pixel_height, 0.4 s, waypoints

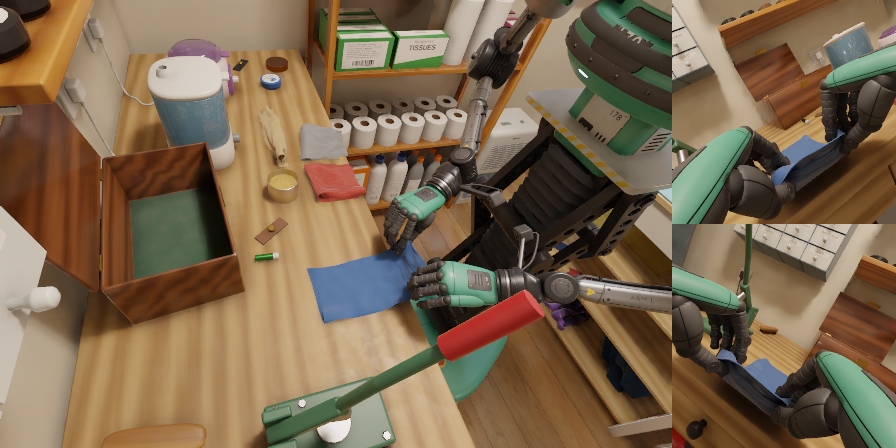R 188 564 403, -31 84 -44, -75 -50 -43, 0, tips 16 39 125, 22 52 126, 4 49 126, -13 47 121, -27 49 110. L 216 563 316, -50 84 21, 86 50 2, 0, tips 17 -43 122, 22 -57 125, 4 -59 124, -12 -55 122, -28 -56 109. Base. Camera 614, 7 78 63, 100 -10 0

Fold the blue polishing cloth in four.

R399225103505500481500t503532485i497480491m501490494r500500500l500500500 L421265106506500481499t501482492i499513495m501505499r500501500 B500500500
